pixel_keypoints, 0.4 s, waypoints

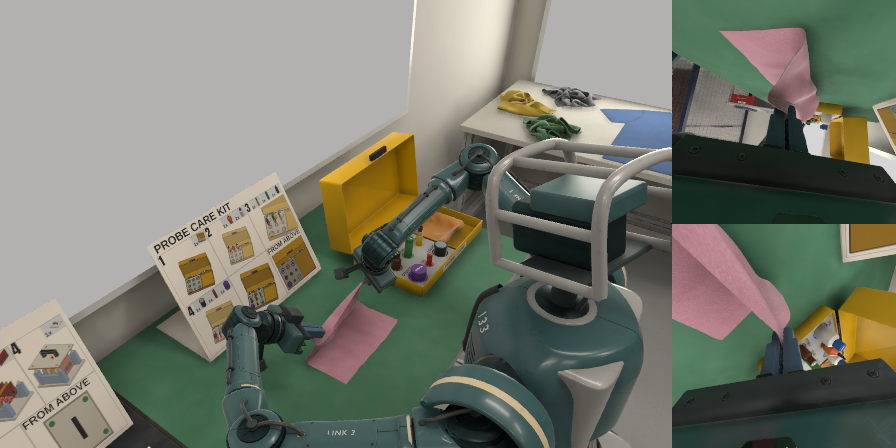R 84 136 1328, -4 40 92, -56 -77 31, 2. L -41 238 1195, 69 20 69, -55 -47 69, 2. Base. Camera 1753, 0 -83 -56

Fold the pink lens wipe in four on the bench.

R547576501540599503537591501 L446665503486670498489676502 B500500500
